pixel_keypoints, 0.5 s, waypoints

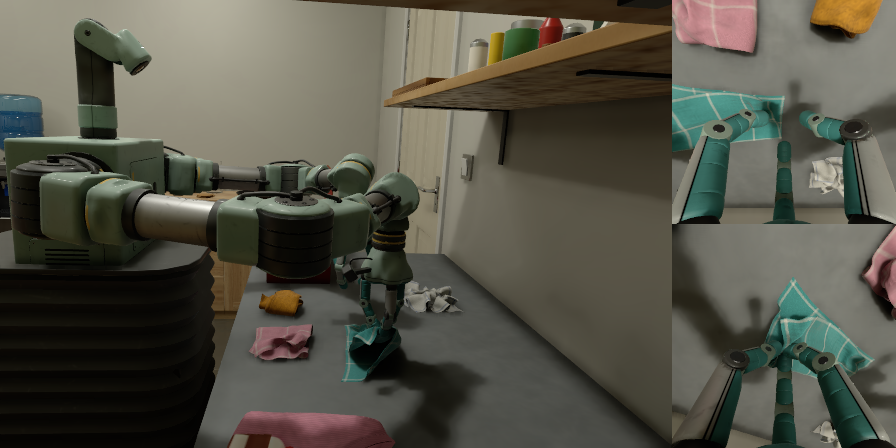R 86 188 845, -5 98 20, -15 -20 97, 0, tips 0 -11 148, 5 4 148, -5 4 148. L 30 126 1043, -4 98 20, -57 -19 80, 40, tips 0 28 146, 24 -14 147, -24 -14 147. Base. Camera 443, 4 -98 -20

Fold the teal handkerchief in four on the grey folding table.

R551552497549651487543638507t500521488i478486482m523486482 L514504500505576497519585503t500500500i500500499m499500499 B500500500
